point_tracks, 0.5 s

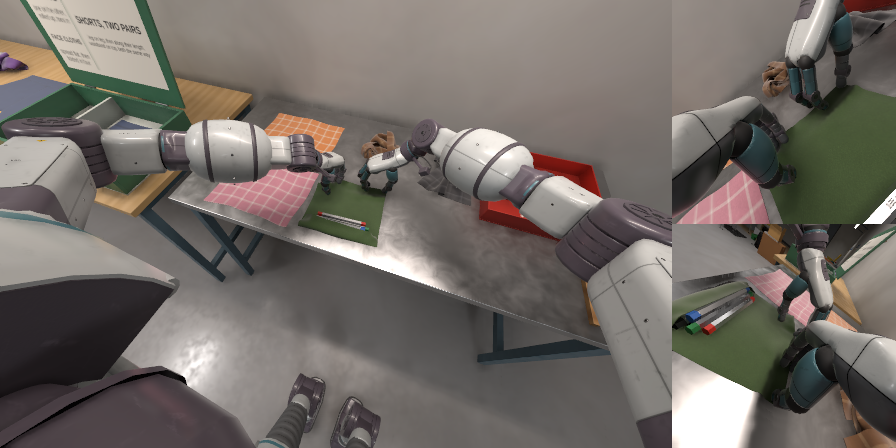R 144 -131 856, -3 54 84, -97 -22 11, 43, tips 21 27 153, 30 90 155, 6 90 154. L -12 -143 864, 1 52 85, -53 72 -44, 42, tips 21 -27 153, 30 -89 155, 6 -90 154. Base. Head 24 57. Camera 671, 0 -54 -84
0: (381.4, 161.2, 0.755)
1: (383.8, 188.4, 0.852)
2: (366.4, 184.8, 0.860)
3: (0.021, 0.027, 0.153)
4: (0.030, 0.090, 0.155)
5: (0.006, 0.090, 0.154)
10: (330.9, 158.6, 0.761)
11: (327.0, 189.3, 0.850)
12: (336.3, 178.0, 0.877)
13: (0.021, -0.027, 0.153)
14: (0.030, -0.089, 0.155)
15: (0.006, -0.090, 0.154)
base: (0.000, 0.000, 0.000)
head: (0.421, 1.001)

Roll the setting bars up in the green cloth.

0: (380.4, 162.1, 0.760)
1: (381.2, 188.7, 0.858)
2: (366.6, 185.6, 0.864)
3: (0.021, 0.032, 0.153)
4: (0.030, 0.085, 0.155)
5: (0.006, 0.086, 0.154)
10: (329.8, 160.3, 0.763)
11: (329.4, 186.8, 0.861)
12: (332.4, 183.2, 0.869)
13: (0.024, -0.060, 0.144)
14: (0.030, -0.068, 0.149)
15: (0.006, -0.078, 0.151)
head: (0.420, 1.001)
